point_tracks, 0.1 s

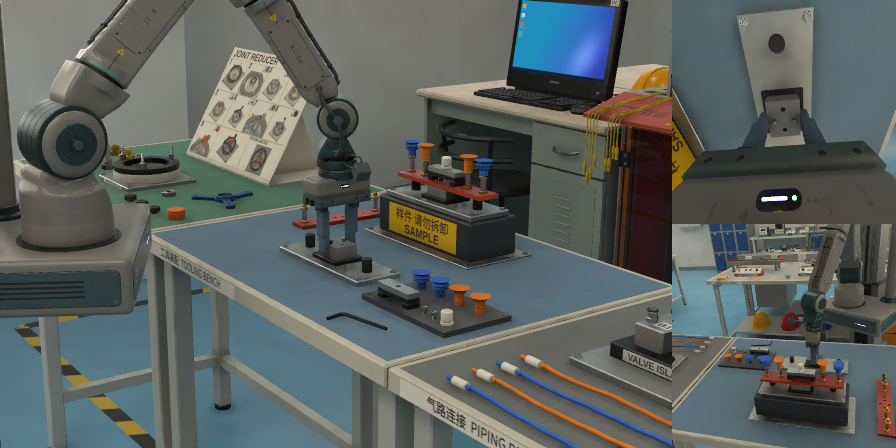R 2 33 1958, 1 97 26, -83 15 -53, 43. Base. Camera 591, 0 -96 -27
0: (336.0, 174.9, 1.927)
1: (351.3, 239.2, 1.975)
2: (321.1, 244.8, 1.941)
base: (0.000, 0.000, 0.000)

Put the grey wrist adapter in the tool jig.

0: (336.0, 177.8, 1.928)
1: (349.0, 242.4, 1.973)
2: (323.6, 247.2, 1.945)
